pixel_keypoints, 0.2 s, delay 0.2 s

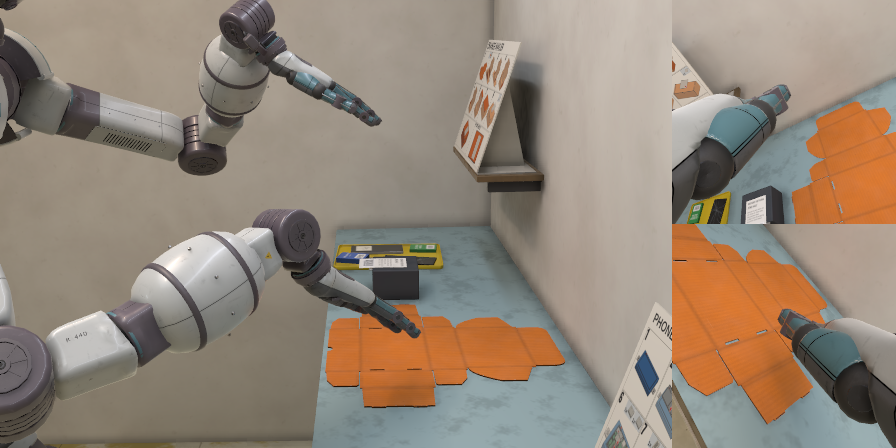R 14 218 1307, -1 98 21, 88 -9 46, 33, tips 72 128 91, 37 174 124, 6 190 126. L -45 -177 1539, 3 97 24, -99 7 -13, 33, tips 73 -128 92, 37 -174 124, 6 -189 126. Base. Camera 1388, -3 -97 -24

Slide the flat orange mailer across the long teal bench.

R508598503492705502522695503t500500500i500502497m500499500 L479340531466429531494427530t501500500i501497495m500501500 B500500500
